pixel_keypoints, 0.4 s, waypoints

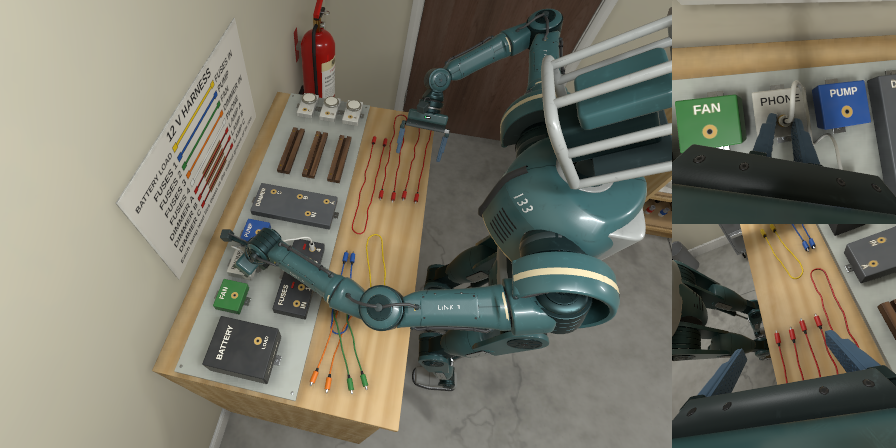R 247 -211 1157, -17 92 35, -96 -24 17, 110. L -241 99 1062, -39 25 88, 53 -72 44, 22. Base. Camera 1019, 1 -53 -85

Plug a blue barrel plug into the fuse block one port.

R591332500 L421539497417542499406562496 B500500500
